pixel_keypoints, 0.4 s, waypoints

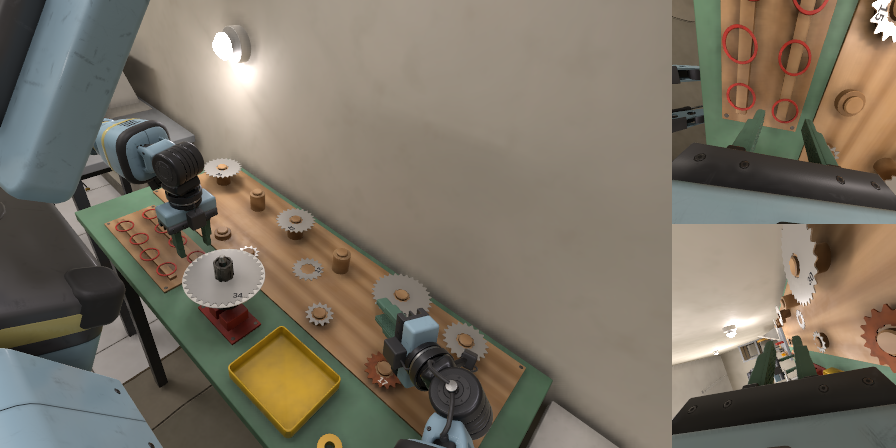R 85 157 680, -38 -38 84, -3 92 40, 24. L -319 48 861, -9 78 62, 69 -40 60, 52. Base. Camera 652, 10 -78 -62

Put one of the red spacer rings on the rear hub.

R607707523579629539576660532 L350465501373520501343541501 B500500500
